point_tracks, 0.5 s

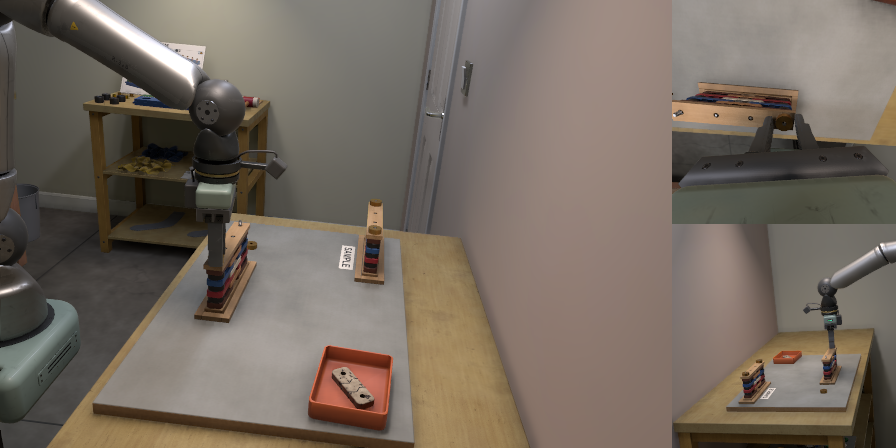R -184 44 850, -8 92 38, 9 38 -92, 31. Base. Camera 501, 8 -92 -38
0: (216.2, 177.6, 0.805)
1: (217.8, 244.9, 0.873)
2: (214.3, 259.0, 0.826)
base: (0.000, 0.000, 0.000)

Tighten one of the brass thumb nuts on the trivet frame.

0: (216.1, 177.6, 0.804)
1: (208.1, 245.8, 0.867)
2: (224.4, 258.0, 0.832)
